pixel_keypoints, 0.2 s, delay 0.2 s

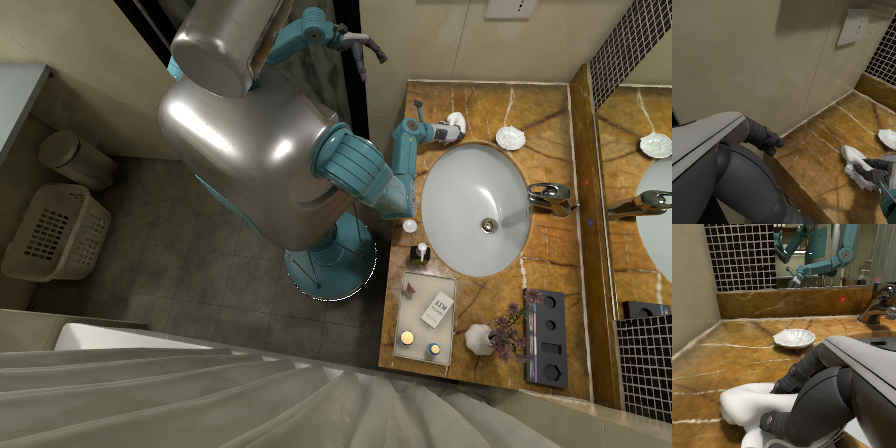R 407 -333 1191, 47 -35 81, 87 35 -36, 12, tips 16 28 124, 22 52 126, 4 59 124. L 117 -488 1068, 57 71 41, -56 70 -43, 96, tips 15 12 123, 21 -106 124, 4 -106 125. Base. Camera 1880, -13 -33 -93

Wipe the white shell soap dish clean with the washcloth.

R614355472617348473624351476t503537485i497475488m500492497 L515212500t500500500
